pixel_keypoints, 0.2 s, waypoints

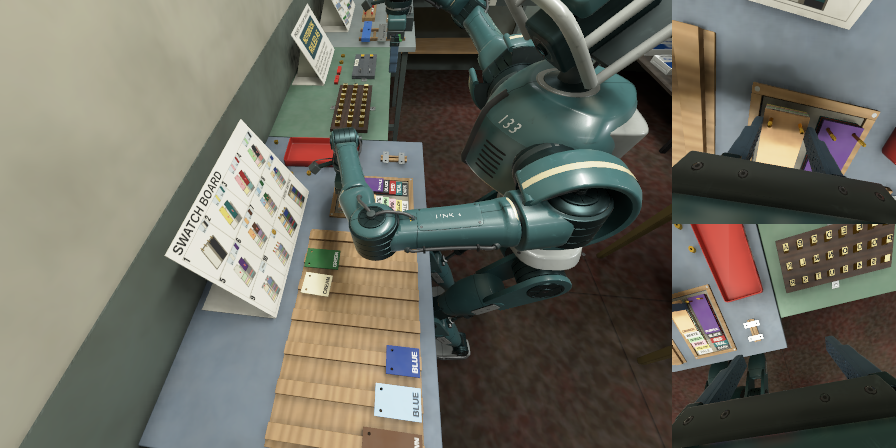R 171 -497 912, 5 61 79, 13 -79 60, 110. L 33 -78 919, 6 61 79, 13 -79 60, 57. Base. Camera 1515, -5 -61 -79

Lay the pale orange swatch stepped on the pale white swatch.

R560183500555267499556237500 L508416501511445504508476498 B500500500
